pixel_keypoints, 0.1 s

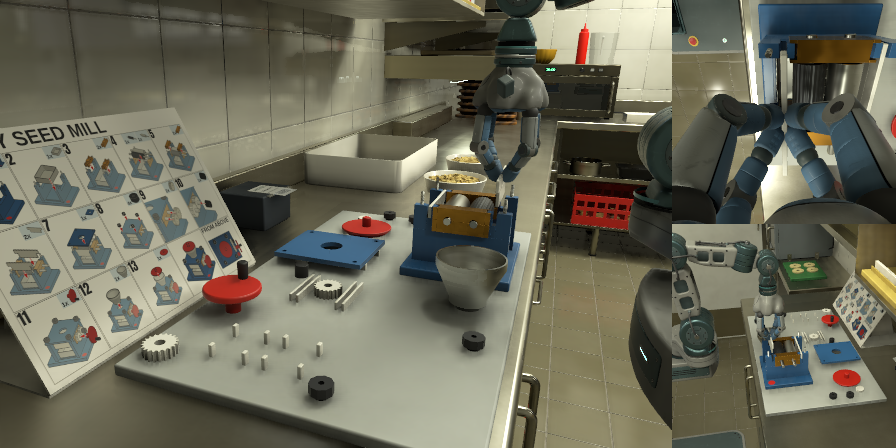R 266 -85 846, -1 95 30, -38 -28 88, 7, tips 0 -12 156, 13 0 157, 0 14 156, -12 0 156. Base. Camera 1199, 1 -95 -30

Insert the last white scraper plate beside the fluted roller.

R673306500669422504661420496t500513492i478499487m501481489r519499489 B500500500
